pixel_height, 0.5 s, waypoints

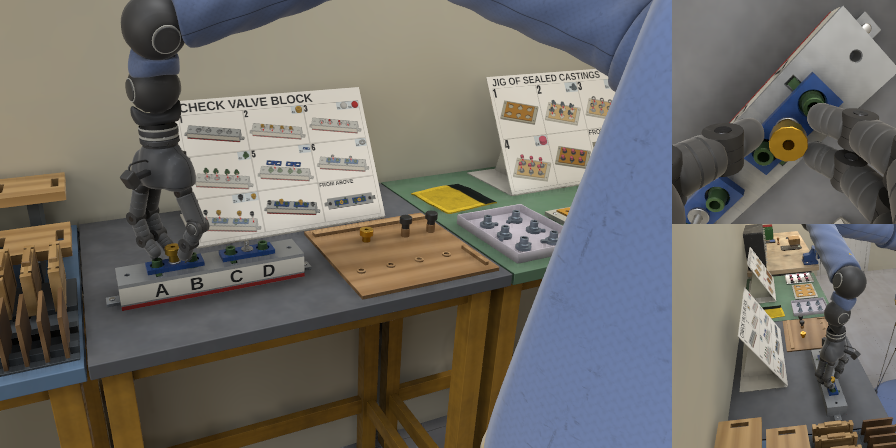R -272 432 912, 0 100 1, -88 0 47, 29, tips 0 -26 176, 15 26 178, -15 25 178. Camera 520, 0 39 92, 100 0 0

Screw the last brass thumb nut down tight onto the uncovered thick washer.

R172235107500490500501t500499500i500499500m500501500
